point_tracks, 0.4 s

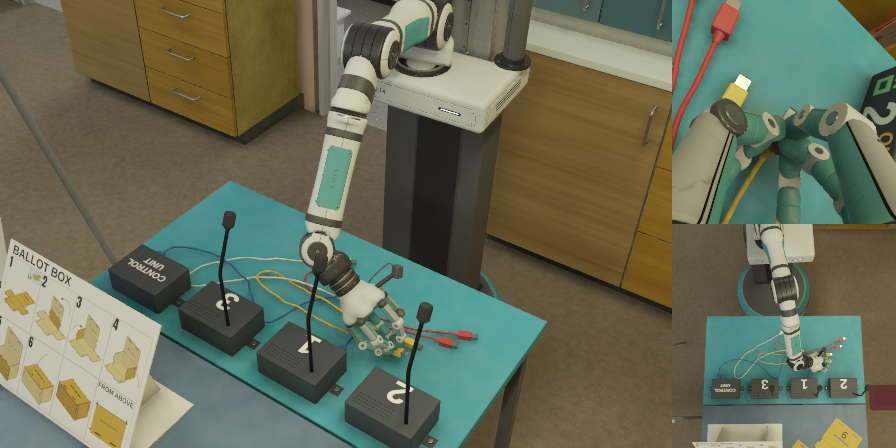R 121 242 1666, 63 77 12, -68 62 -40, 5, tips 0 -9 142, 9 -2 142, 0 5 140, -6 17 143, -13 -9 143. Base. Camera 2053, -1 -78 -63
0: (357.5, 297.9, 1.652)
1: (398.9, 338.6, 1.671)
2: (390.7, 347.1, 1.661)
3: (0.000, -0.009, 0.142)
4: (0.009, -0.002, 0.142)
5: (0.000, 0.005, 0.140)
6: (-0.006, 0.017, 0.143)
7: (-0.013, -0.009, 0.143)
base: (0.000, 0.000, 0.000)

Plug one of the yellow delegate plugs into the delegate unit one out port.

0: (357.4, 298.4, 1.654)
1: (398.8, 339.1, 1.672)
2: (390.9, 347.3, 1.662)
3: (0.000, -0.012, 0.143)
4: (0.011, -0.002, 0.143)
5: (0.005, 0.008, 0.143)
6: (-0.009, 0.013, 0.143)
7: (-0.015, -0.004, 0.143)
